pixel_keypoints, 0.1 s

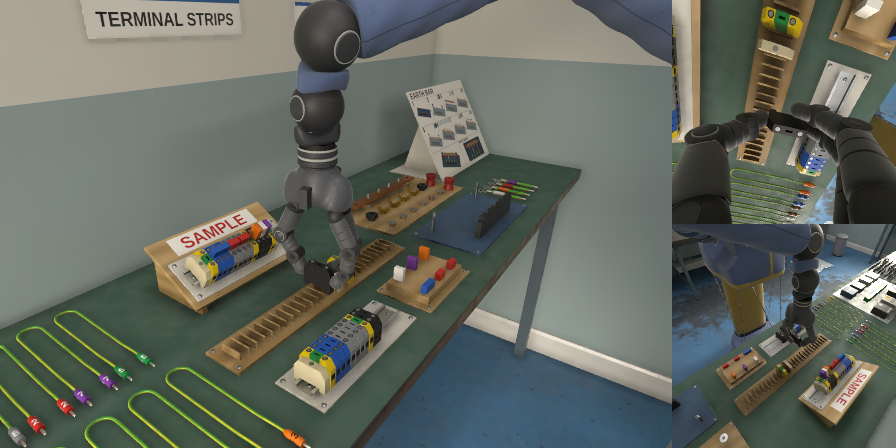R -30 72 760, -2 91 41, 91 18 -36, 37, tips 0 -31 176, 15 18 174, -15 40 179. Camera 473, 1 -91 -41

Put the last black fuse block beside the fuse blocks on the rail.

R509468482495565481522574484t500503500i500509503m500487498
